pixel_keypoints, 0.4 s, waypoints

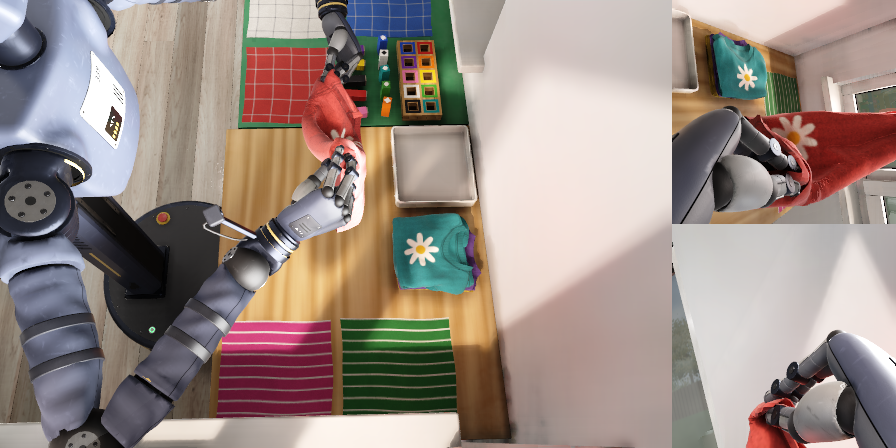R 5 -101 810, 41 -82 41, 70 -1 -72, 0, tips 14 38 126, 24 50 126, 5 51 126, -10 43 56, -22 42 51. L -15 -287 1043, -45 84 -31, -77 -54 -35, 0, tips 14 -43 125, 23 -51 126, 3 -51 127, -13 -47 122, -28 -49 109. Base. Camera 1985, 1 -37 -93

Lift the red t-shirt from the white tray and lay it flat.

R472537578496441564505442567t505537482i495482492m500485491r500500500l501499501 L516156421490242459499247454t505463482i495521490m502512493r500500500l500499500 B500500500
